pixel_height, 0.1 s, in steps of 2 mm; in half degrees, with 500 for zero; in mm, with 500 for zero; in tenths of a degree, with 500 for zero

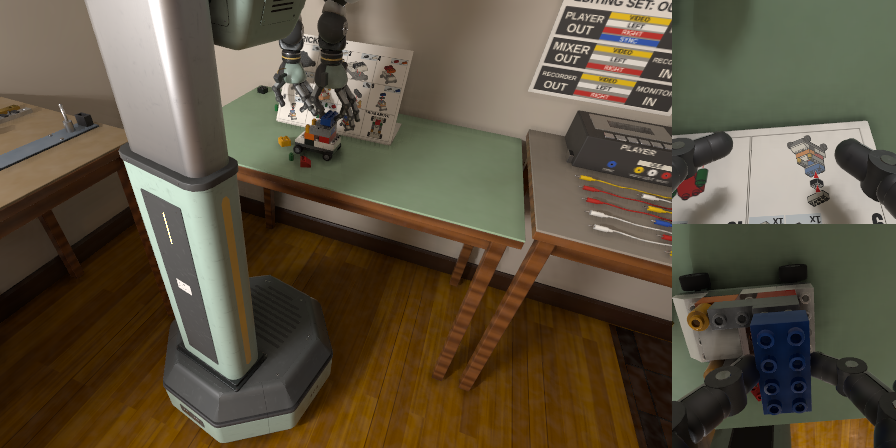R 10 432 1042, 2 100 0, 93 -2 -36, 25, tips 0 -22 144, 23 78 145, 0 20 145, -23 78 145. L -116 482 1211, 1 100 0, -87 0 49, 60, tips 0 40 137, 23 -103 129, 0 -38 139, -23 -102 129. Base. Camera 1299, 4 63 78, 100 -7 0

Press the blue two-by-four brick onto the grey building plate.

R328115431500499500485t500524490i500500500m500464482r500500500 L291106409500500500499t500500501i500501500m500500500r500500500 B500500500
